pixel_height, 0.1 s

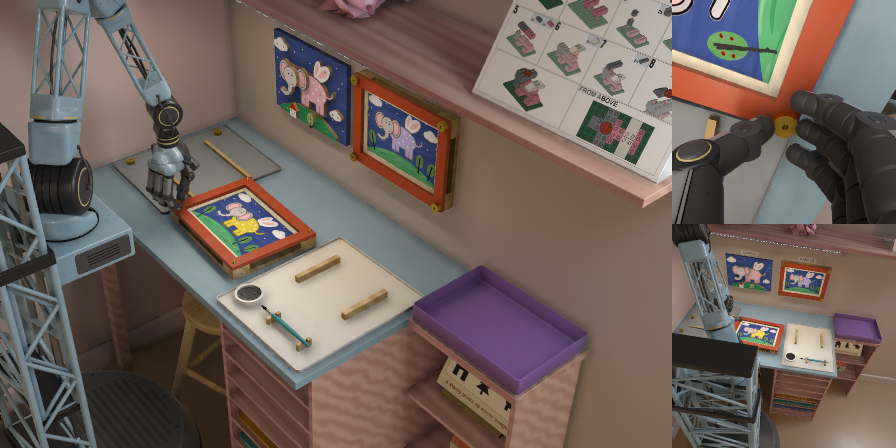R -446 1411 2113, 0 100 0, -60 0 -80, 20, tips 0 -21 176, 30 14 176, 0 22 178, -30 14 176. Base. Camera 1482, 0 58 82, 100 0 0

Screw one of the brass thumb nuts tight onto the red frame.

R173193084500494500494t500501500i500500500m500498500r500500500 B500500500
